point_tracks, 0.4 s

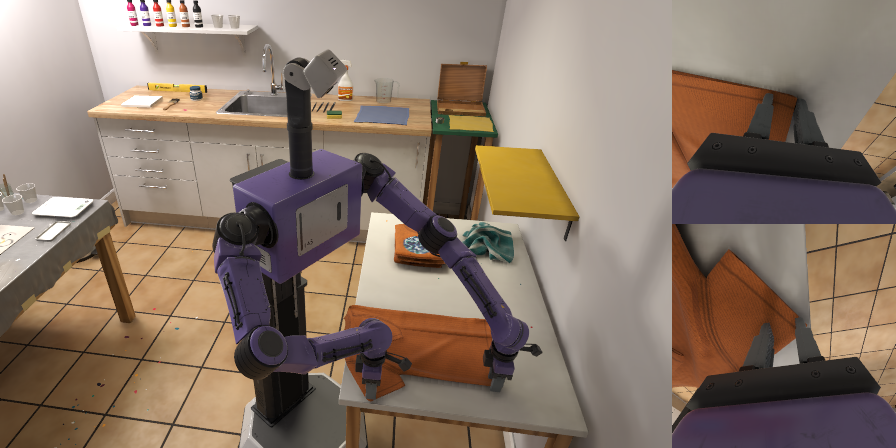R 100 463 1295, 0 85 53, -15 52 -84, 32. L 454 451 1317, 1 82 57, -15 57 -81, 31. Base. Camera 1094, 0 -85 -53
0: (372.2, 358.1, 1.232)
1: (371.3, 380.2, 1.317)
2: (369.7, 395.5, 1.273)
10: (502.1, 353.1, 1.248)
11: (494.9, 388.3, 1.296)
12: (492.6, 373.1, 1.338)
base: (0.000, 0.000, 0.000)

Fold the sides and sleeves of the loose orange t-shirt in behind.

0: (371.9, 358.1, 1.237)
1: (371.0, 381.8, 1.317)
2: (369.7, 393.5, 1.284)
10: (501.3, 352.9, 1.255)
11: (494.0, 386.4, 1.307)
12: (492.2, 374.4, 1.340)
